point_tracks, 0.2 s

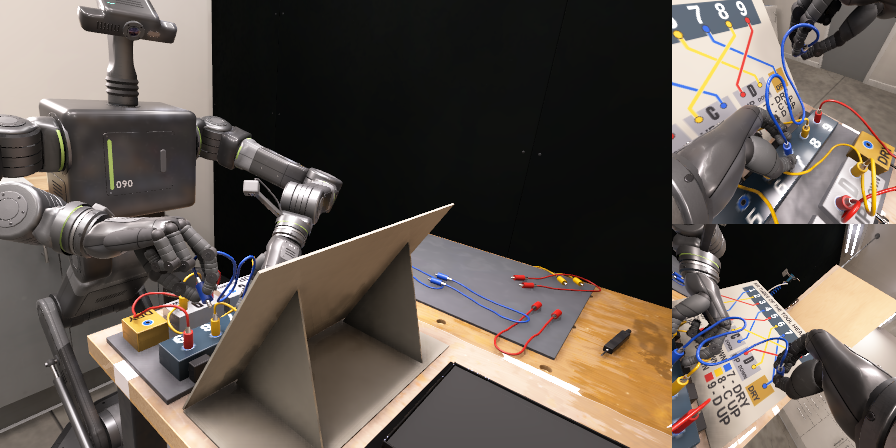R -173 82 518, 59 80 10, 81 -59 -6, 6, tips 16 35 124, 25 55 126, 7 57 125, -10 43 56, -22 42 51. L -154 143 675, -59 81 7, -33 -32 89, 23, tips 16 -28 125, 23 -66 125, 6 -66 125, -10 -41 66, -21 -40 59. Base. Camera 1292, 8 -95 -32
0: (139.8, 211.6, 0.505)
1: (191.9, 292.9, 0.518)
2: (208.1, 281.0, 0.517)
3: (0.016, 0.035, 0.124)
4: (0.025, 0.055, 0.126)
5: (0.007, 0.057, 0.125)
6: (-0.010, 0.043, 0.056)
7: (-0.022, 0.042, 0.051)
10: (284.4, 251.3, 0.667)
11: (241.1, 302.6, 0.695)
12: (244.5, 315.7, 0.656)
13: (0.016, -0.028, 0.125)
14: (0.023, -0.066, 0.125)
15: (0.006, -0.066, 0.125)
16: (-0.010, -0.041, 0.066)
17: (-0.021, -0.040, 0.059)
base: (0.000, 0.000, 0.000)

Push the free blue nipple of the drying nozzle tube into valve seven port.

0: (140.1, 211.8, 0.505)
1: (194.1, 291.7, 0.518)
2: (206.4, 282.7, 0.517)
3: (0.018, 0.048, 0.120)
4: (0.022, 0.047, 0.123)
5: (0.006, 0.051, 0.122)
6: (-0.010, 0.043, 0.055)
10: (284.8, 251.5, 0.667)
11: (241.8, 304.0, 0.691)
12: (244.5, 314.5, 0.660)
13: (0.015, -0.033, 0.125)
14: (0.023, -0.062, 0.125)
15: (0.006, -0.061, 0.125)
17: (-0.022, -0.040, 0.059)
